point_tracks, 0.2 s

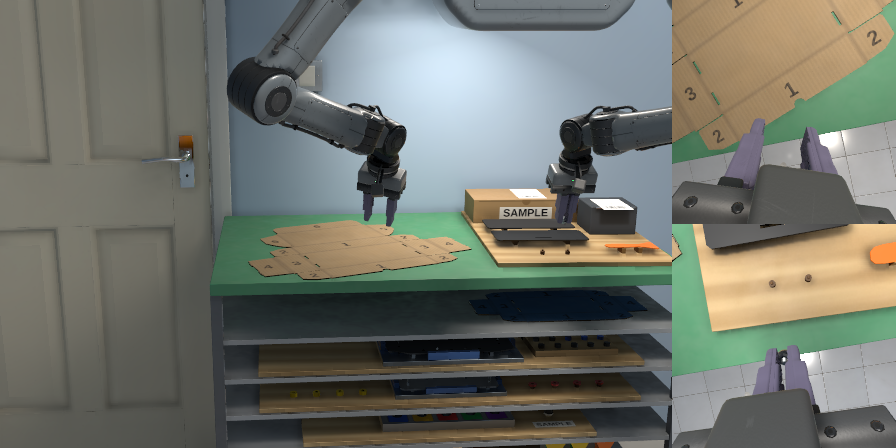R 505 -18 1872, -2 82 57, 100 -2 6, 9. L 95 -17 1847, -3 79 62, 94 23 -26, 40. Base. Camera 1442, 0 -97 -25
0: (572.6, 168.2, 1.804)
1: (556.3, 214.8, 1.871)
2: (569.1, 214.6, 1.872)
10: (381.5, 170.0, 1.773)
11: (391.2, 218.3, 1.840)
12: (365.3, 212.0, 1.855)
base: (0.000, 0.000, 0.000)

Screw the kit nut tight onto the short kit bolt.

0: (580.7, 168.7, 1.804)
1: (565.0, 215.2, 1.871)
2: (575.7, 215.1, 1.873)
10: (381.0, 171.3, 1.775)
11: (391.9, 219.0, 1.842)
12: (364.6, 217.5, 1.845)
